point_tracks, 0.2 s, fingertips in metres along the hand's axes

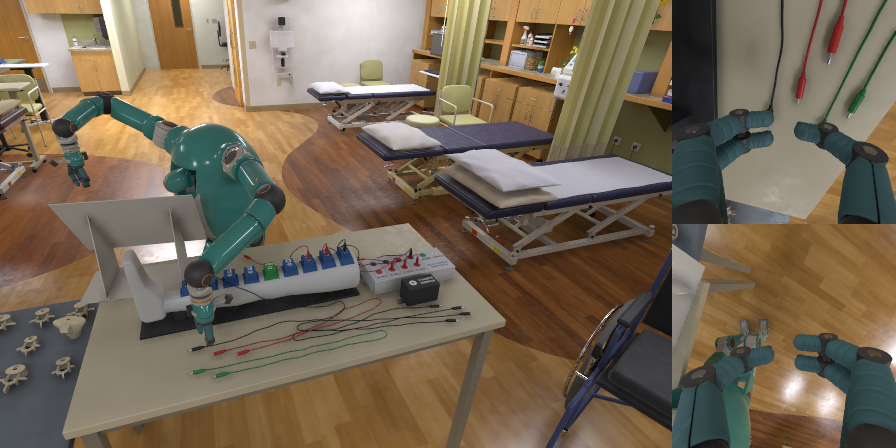R -1010 -151 1563, 0 87 49, -78 -31 54, 19, tips 0 -18 130, 12 17 131, -12 18 130. L -374 323 1129, -10 83 55, 49 52 -70, 19, tips 0 19 129, 12 -18 130, -12 -18 130. Base. Camera 912, 2 -87 -49
0: (72.8, 156.5, 1.504)
1: (84.6, 186.4, 1.552)
2: (80.5, 184.0, 1.573)
3 thumb: (0.000, -0.018, 0.130)
4 index: (0.012, 0.017, 0.131)
5 middle: (-0.012, 0.018, 0.130)
10: (201.9, 305.1, 1.063)
11: (207.2, 339.9, 1.115)
12: (203.7, 330.1, 1.142)
13 thumb: (0.000, 0.019, 0.129)
14 index: (0.012, -0.018, 0.130)
15 middle: (-0.012, -0.018, 0.130)
base: (0.000, 0.000, 0.000)

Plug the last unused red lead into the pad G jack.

0: (72.8, 156.6, 1.504)
1: (84.7, 186.5, 1.552)
2: (80.5, 184.0, 1.573)
3 thumb: (0.000, -0.019, 0.130)
10: (202.1, 311.6, 1.073)
11: (209.1, 347.6, 1.118)
12: (207.4, 338.0, 1.149)
13 thumb: (0.000, 0.019, 0.130)
14 index: (0.012, -0.017, 0.130)
